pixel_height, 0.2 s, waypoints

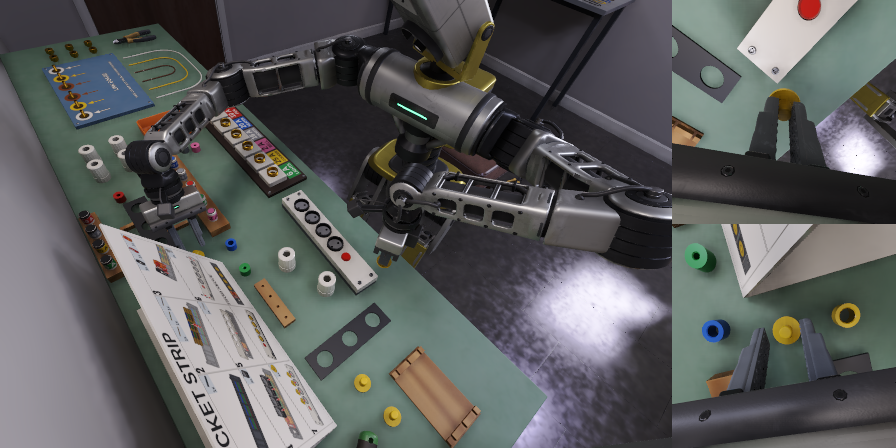R -264 643 421, 22 93 -30, -80 0 -59, 30. L 158 591 381, 0 100 0, 39 0 92, 12. Base. Camera 696, 7 79 61, 100 -9 0

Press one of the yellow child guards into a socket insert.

R190243053 L363241105500499501488 B500500500
